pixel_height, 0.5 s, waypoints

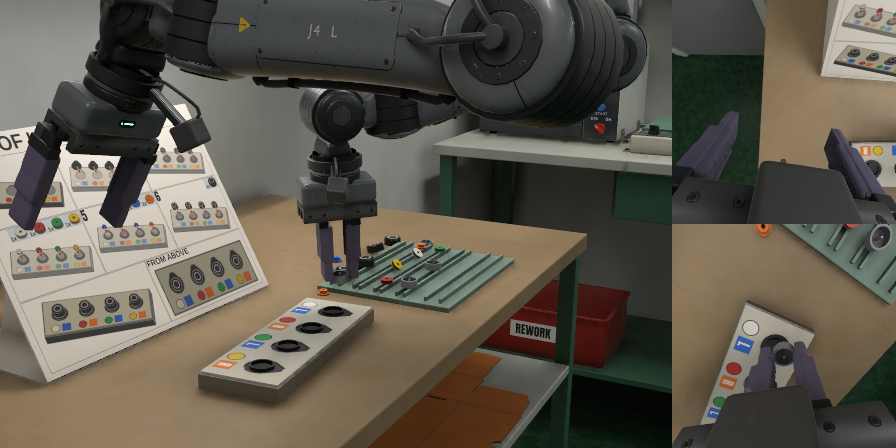R 5 351 1158, 5 100 7, 97 -6 21, 23. L -250 202 851, -43 90 11, 58 18 80, 94. Base. Camera 430, 0 24 97, 100 0 0

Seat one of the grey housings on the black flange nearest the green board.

R333288055491484504478 L071210228500500500500 B500500500
